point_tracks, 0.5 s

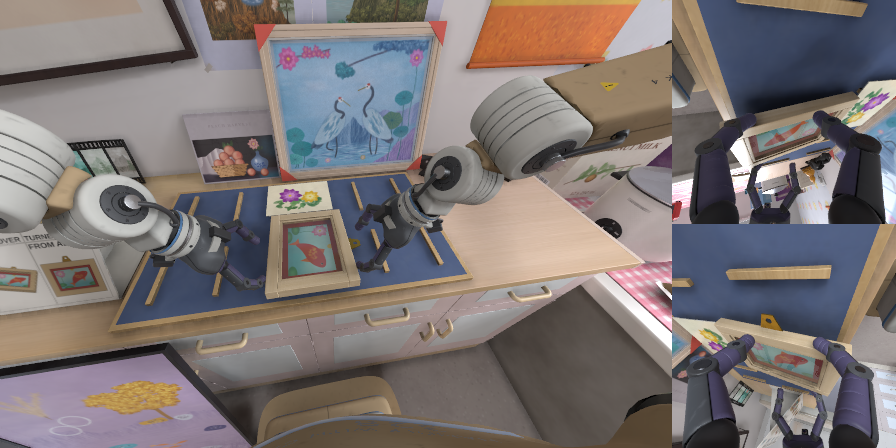R 51 41 462, -45 42 79, -2 88 -48, 69, tips 0 -43 146, 0 43 147. L -154 68 436, 36 34 87, -30 -84 45, 67, tips 0 42 146, 0 -41 147. Base. Head -10 47. Camera 444, 0 -68 -73
0: (398.9, 217.4, 0.367)
1: (359.1, 224.0, 0.483)
2: (360.6, 263.8, 0.441)
3: (0.000, -0.043, 0.146)
4: (0.000, 0.043, 0.147)
10: (201.7, 241.7, 0.331)
11: (252.7, 238.6, 0.455)
12: (259.0, 279.4, 0.416)
13: (0.000, 0.042, 0.146)
14: (0.000, -0.041, 0.147)
base: (0.000, 0.000, 0.000)
head: (-0.170, 0.820)

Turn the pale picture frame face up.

0: (398.4, 227.1, 0.382)
1: (359.6, 230.2, 0.499)
2: (360.6, 271.1, 0.454)
4: (0.000, 0.047, 0.147)
10: (205.2, 252.3, 0.345)
11: (253.8, 245.5, 0.470)
12: (261.0, 286.6, 0.430)
14: (0.000, -0.043, 0.147)
